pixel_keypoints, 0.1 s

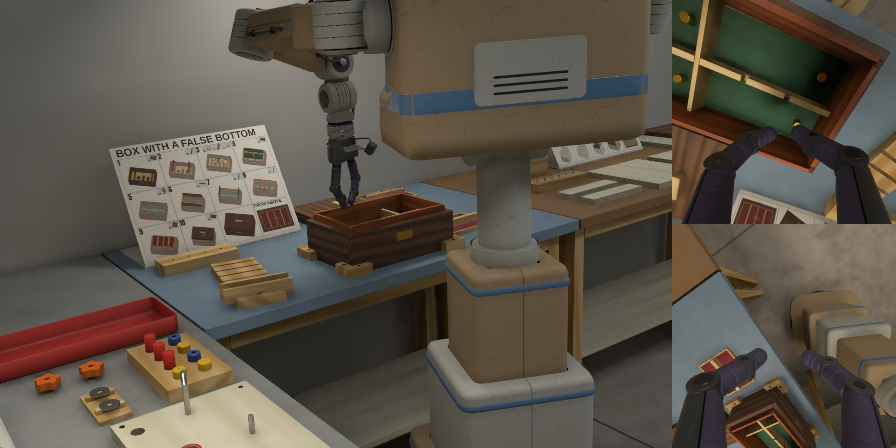R 490 -201 1735, 7 96 27, 0 27 -96, 34, tips 0 -25 146, 0 25 147. L 25 -54 1774, 9 95 30, -52 30 -80, 14, tips 0 15 146, 0 -15 146. Base. Camera 1381, -7 -96 -27

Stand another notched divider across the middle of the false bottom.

R719282500716360502722366498t500499501i500501500 L505386500i500501500 B509493559
